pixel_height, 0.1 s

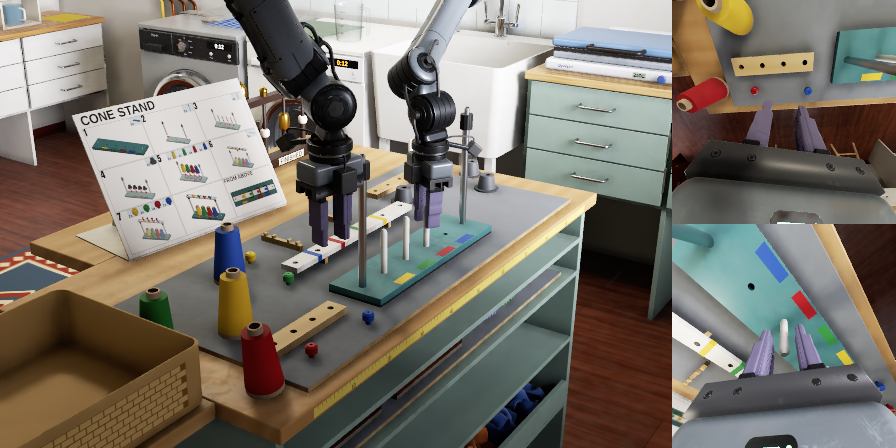R 167 658 1660, -1 100 -1, 41 0 -91, 32. L -13 556 1340, 0 100 0, 77 0 64, 33. Base. Camera 742, 0 37 93, 100 1 0

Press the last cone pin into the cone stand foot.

R426216085500500500501 L330233186 B500500500
